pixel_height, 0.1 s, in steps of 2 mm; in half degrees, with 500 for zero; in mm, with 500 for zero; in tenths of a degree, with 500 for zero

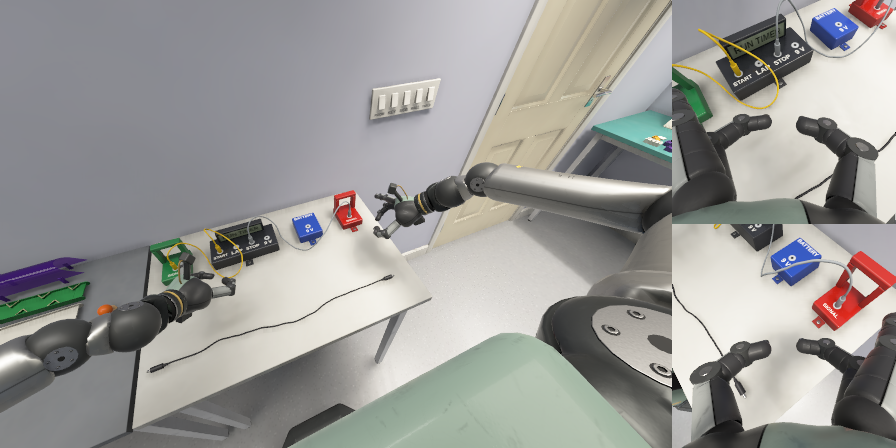R 120 548 509, -71 68 17, 22 -2 98, 26, tips 0 -23 129, 23 102 129, 0 21 131, -23 102 129. L -299 559 333, 16 62 77, 97 6 -24, 25, tips 0 22 129, 23 -103 129, 0 -21 131, -23 -100 131. Base. Camera 1478, 0 73 68, 100 0 0

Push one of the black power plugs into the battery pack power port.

R377228463503491484501t500500500i500500500m500500500r500500500 L210285458489513501501t500500500i500501500m500500500r500497497 B500500500
